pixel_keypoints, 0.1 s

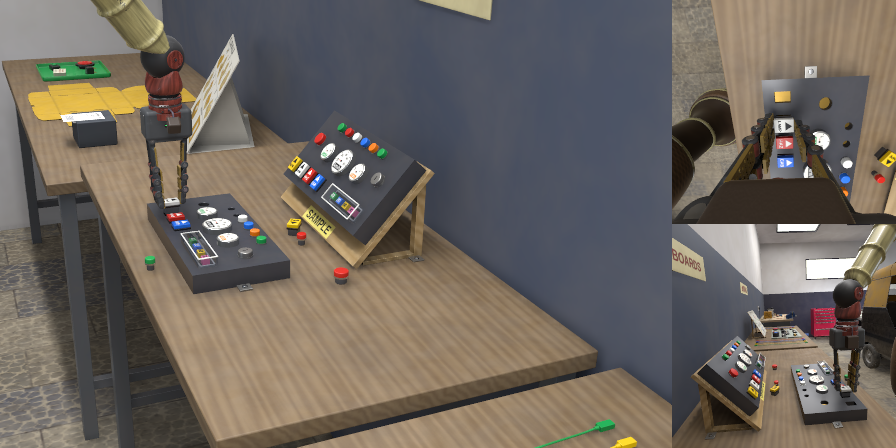R -333 -60 1725, -2 92 38, 92 -14 38, 32. Camera 1545, 2 -92 -38

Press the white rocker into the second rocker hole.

R331374501330460505339458498
